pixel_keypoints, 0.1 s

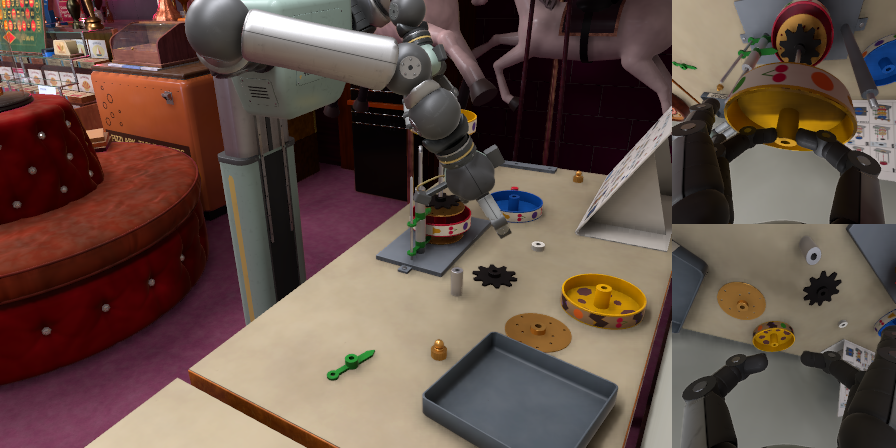R 274 -1 919, 54 71 46, -9 -49 87, 34, tips 0 -26 129, 23 102 129, 0 25 131, -23 103 129. L 220 -227 1130, 30 95 -4, 75 -21 63, 17, tips 0 21 130, 23 -78 145, 0 -14 131, -23 -78 145. Base. Camera 1385, -6 -90 -43

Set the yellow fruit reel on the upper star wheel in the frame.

R629419500665511498654485502t500500500i500500500m500500500r500500501 L586256499607336495600338504t500480487i500500500m500526481r500500500 B500500500
